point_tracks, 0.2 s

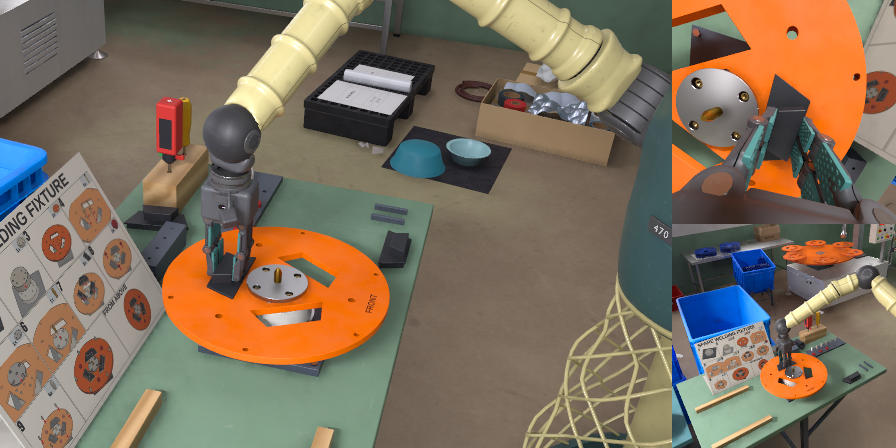R -176 62 1426, -9 86 51, -97 -18 14, 29. Base. Camera 911, 9 -86 -51
0: (229.1, 196.8, 1.365)
1: (241.6, 263.7, 1.423)
2: (212.8, 257.9, 1.430)
base: (0.000, 0.000, 0.000)

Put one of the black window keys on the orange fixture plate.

0: (229.2, 197.3, 1.365)
1: (247.7, 265.4, 1.421)
2: (207.0, 257.3, 1.431)
